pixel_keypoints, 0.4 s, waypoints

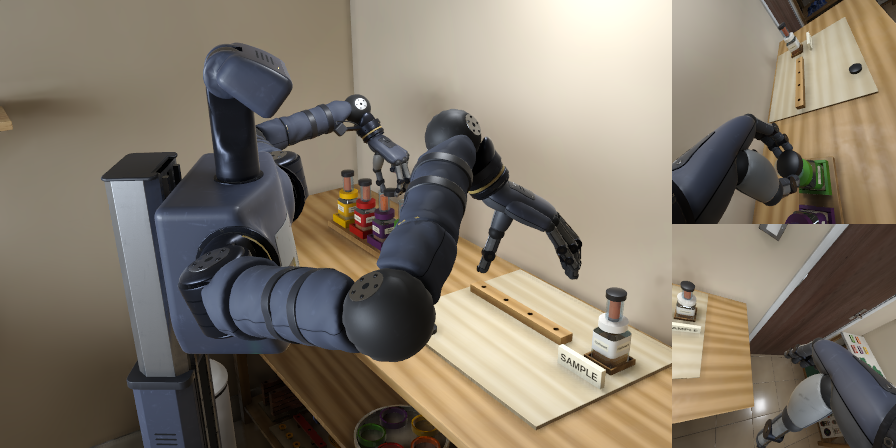R 269 58 1036, 6 92 39, 99 -2 -10, 96, tips 15 -12 123, 21 106 124, 4 106 125, -13 107 122, -28 104 102. L 140 -88 1853, 6 92 38, -81 -18 56, 30, tips 15 -24 124, 24 -69 125, 6 -68 125, -10 -42 56, -22 -42 51. Base. Camera 857, -5 -92 -39

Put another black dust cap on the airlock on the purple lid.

R691441500 L546360544541424541553427546t503472490i498515496m500514495r500500500l501501501 B500500500
